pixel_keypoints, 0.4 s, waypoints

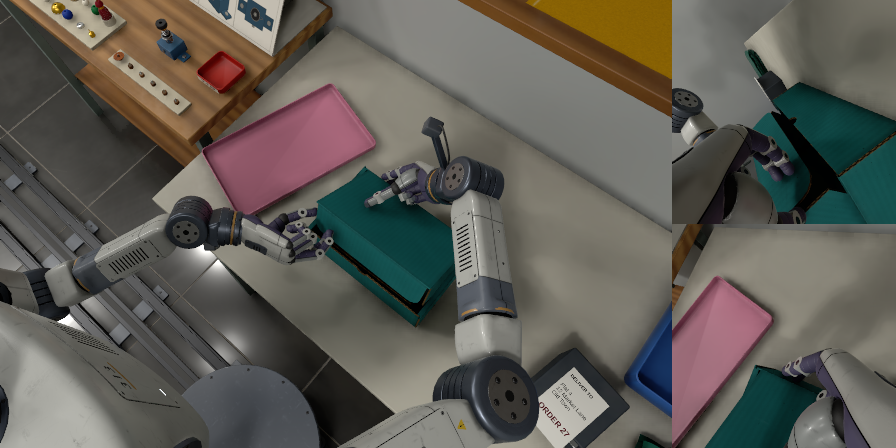R 85 -64 952, -80 29 52, 38 -43 82, 96, tips 15 -10 123, 24 104 125, 6 105 126, -10 40 66, -21 39 59. L -32 2 903, 83 -44 35, -53 -82 22, 34, tips 15 -22 124, 23 -70 125, 7 -72 125, -10 -40 66, -21 -39 59. Base. Camera 1760, -6 -39 -92

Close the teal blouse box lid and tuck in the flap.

R598419498532471505551433501t500501501i500500500m500498500r500500500l500500501 L424539513475476512490516510i500499500m500501500r500500500l501500498 B500500500
